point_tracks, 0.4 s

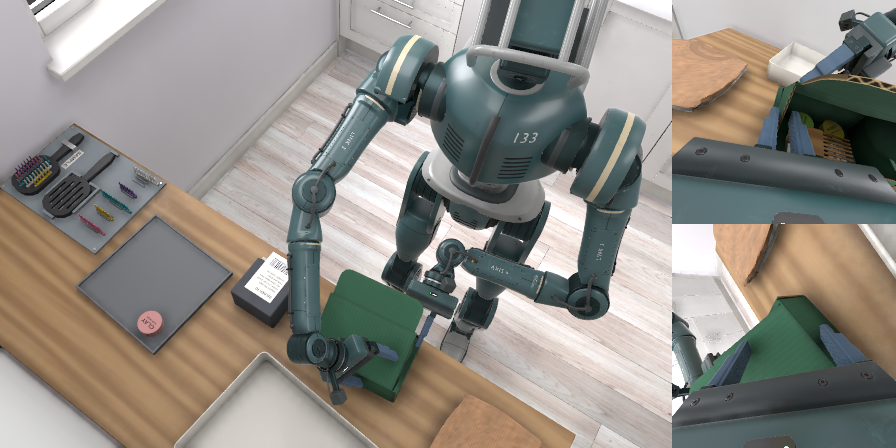R 83 312 1303, 67 35 66, -69 63 37, 96. L 170 254 1331, -42 90 -13, -91 -40 15, 16. Base. Camera 1380, 0 -52 -86
0: (336.4, 356.7, 1.224)
1: (393.1, 353.4, 1.282)
2: (354.7, 382.5, 1.324)
10: (434.0, 288.6, 1.347)
11: (404.9, 335.0, 1.334)
12: (420.0, 342.0, 1.329)
base: (0.000, 0.000, 0.000)

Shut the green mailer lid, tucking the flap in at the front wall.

0: (336.3, 356.7, 1.225)
1: (392.8, 353.6, 1.284)
2: (354.3, 382.6, 1.325)
10: (440.7, 274.4, 1.348)
11: (411.0, 320.3, 1.339)
12: (426.0, 327.4, 1.335)
